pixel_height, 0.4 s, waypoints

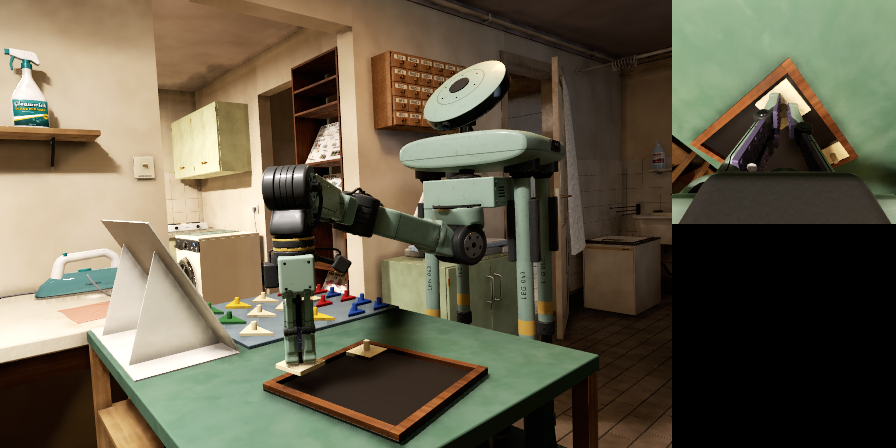R -67 230 674, 0 100 0, -16 0 99, 9. Base. Camera 294, 0 6 100, 100 5 0

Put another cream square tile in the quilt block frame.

R300355052500502500491 B500500500
